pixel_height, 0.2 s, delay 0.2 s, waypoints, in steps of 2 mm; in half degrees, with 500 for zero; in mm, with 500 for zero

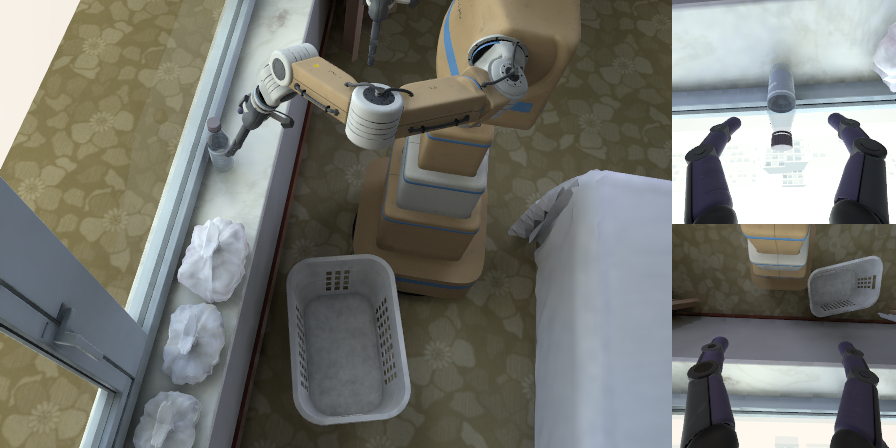R 143 1100 1032, 0 100 0, -16 0 -99, 126, tips 0 -74 146, 0 74 147. L -183 1154 787, -49 87 9, -18 0 -98, 104, tips 0 61 146, 0 -60 147. Camera 2261, 4 90 43, 100 -4 0

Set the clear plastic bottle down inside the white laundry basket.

R374036580500500500500 L221129546501501500472t500489500i500519500
